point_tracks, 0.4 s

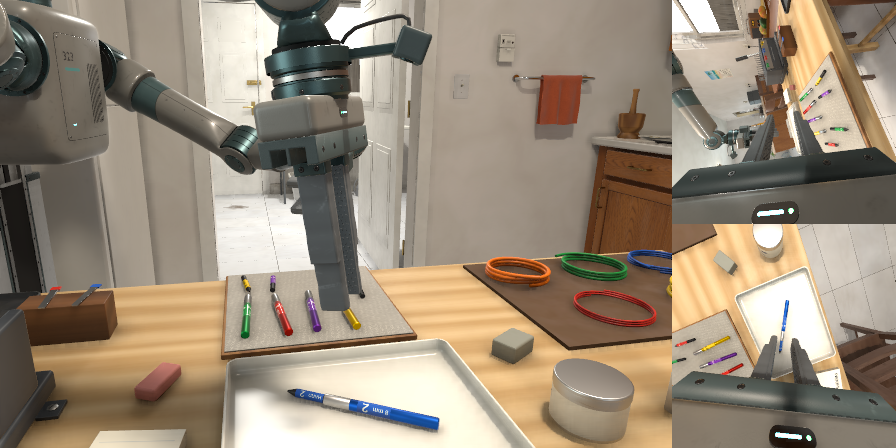R 4 57 418, 14 97 21, -33 25 -91, 26. L -61 -46 752, -32 49 -81, 8 87 49, 36. Camera 296, 0 -96 -27
0: (320.6, 153.4, 0.393)
1: (347.7, 277.9, 0.439)
2: (331.3, 297.1, 0.397)
10: (322.5, 165.1, 0.850)
11: (299.5, 209.4, 0.766)
12: (295.2, 178.5, 0.739)

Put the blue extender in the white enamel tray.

0: (320.3, 151.6, 0.394)
1: (347.5, 276.0, 0.440)
2: (331.1, 294.9, 0.398)
10: (322.4, 165.0, 0.850)
11: (299.3, 209.3, 0.766)
12: (295.0, 178.4, 0.739)
